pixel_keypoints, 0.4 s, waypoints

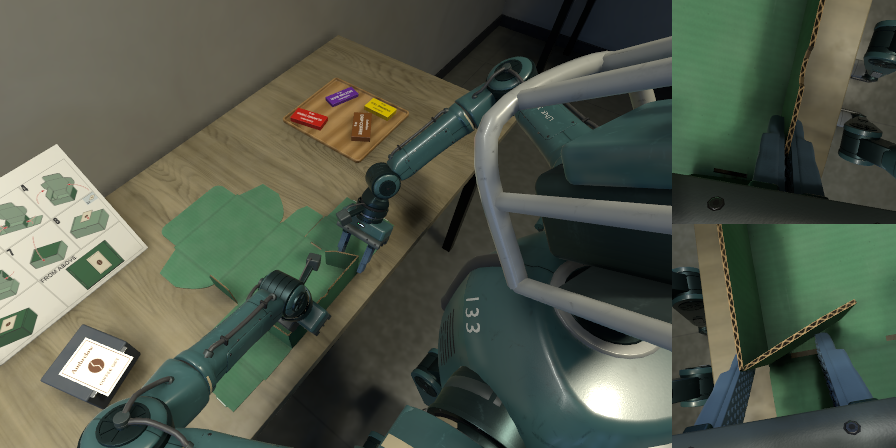R 35 83 949, -30 83 48, -79 -49 36, 50. L -52 192 861, 17 38 91, 78 50 -36, 2. Base. Camera 863, -2 -58 -81

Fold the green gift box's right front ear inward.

R526502484517575489502561479 L460622512478642511472636509 B500500500
